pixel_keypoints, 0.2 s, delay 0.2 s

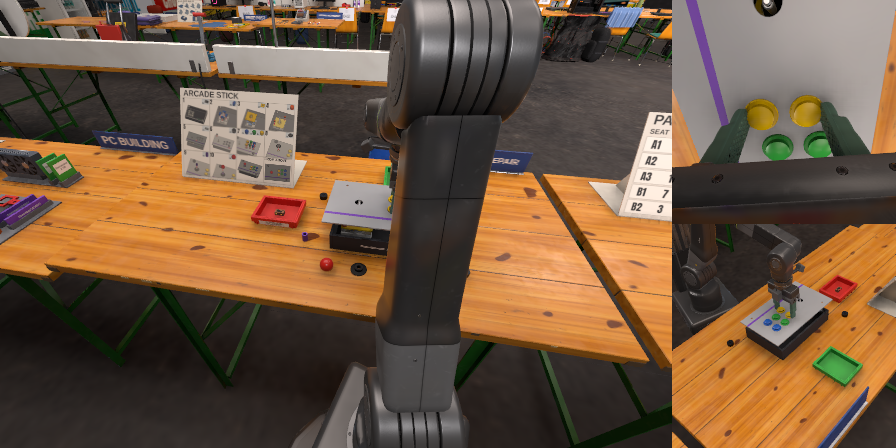R 155 -62 748, -2 74 67, 18 -66 73, 67. Base. Camera 569, 0 -74 -67

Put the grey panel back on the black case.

R564408509556482513557455504
